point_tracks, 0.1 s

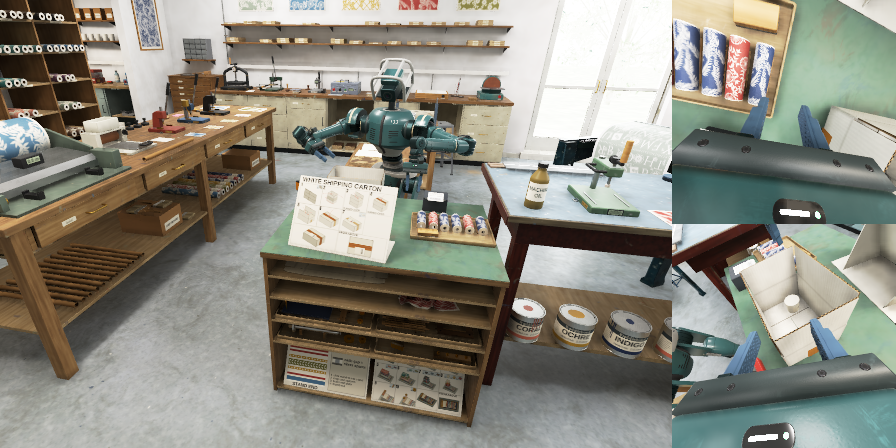R -38 -343 1952, 74 65 -17, -51 38 -77, 70. L 359 -165 1764, -7 98 19, -98 -10 17, 43. Base. Camera 786, 1 -90 -44
0: (310.7, 142.3, 1.973)
1: (332.2, 154.5, 1.987)
2: (323.1, 158.7, 1.918)
10: (414.7, 161.7, 1.741)
11: (405.2, 187.1, 1.769)
12: (418.8, 188.3, 1.758)
base: (0.000, 0.000, 0.000)

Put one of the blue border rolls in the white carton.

0: (310.8, 142.4, 1.973)
1: (332.2, 154.6, 1.987)
2: (323.1, 158.8, 1.918)
10: (421.9, 169.4, 1.732)
11: (412.5, 194.8, 1.763)
12: (426.2, 195.9, 1.752)
